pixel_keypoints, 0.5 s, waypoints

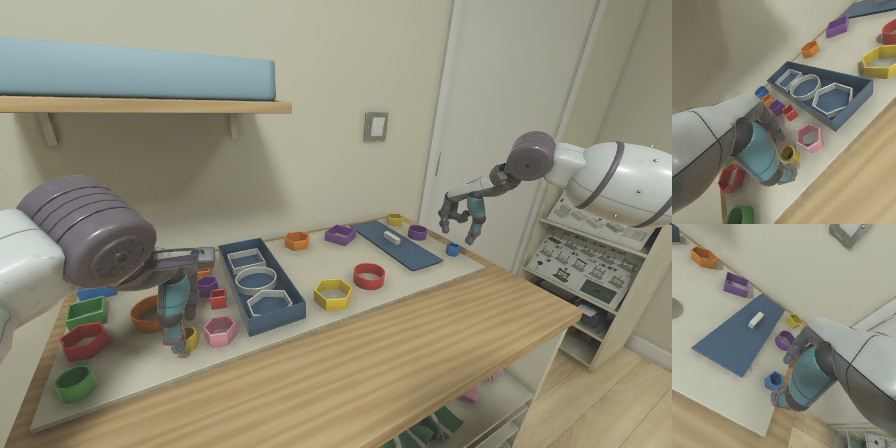R 324 22 796, -3 91 40, -52 -36 77, 33, tips 21 21 153, 22 95 155, 9 54 93. L -246 163 482, -4 92 40, 21 40 -89, 30, tips 22 -23 153, 22 -92 155, 8 -54 93. Base. Camera 1288, 4 -91 -40

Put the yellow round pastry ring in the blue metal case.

R629446500t500500500i500500499m500500500 L336565512346669528351648495t500490499i501513499m500500500 B500500500
